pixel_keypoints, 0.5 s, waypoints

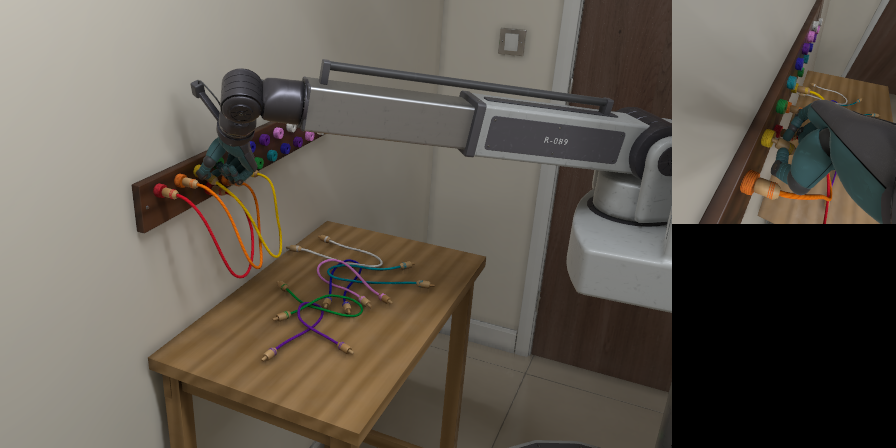R -240 -81 1316, -62 72 32, 42 -4 91, 0, tips 17 36 104, 20 62 104, 7 32 70, -8 28 65, -17 31 57. Base. Camera 784, 1 -91 -42

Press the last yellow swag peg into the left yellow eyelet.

R408362501367434496377435504t500491501i498509501m500503512r500501506l500500508 B500501500
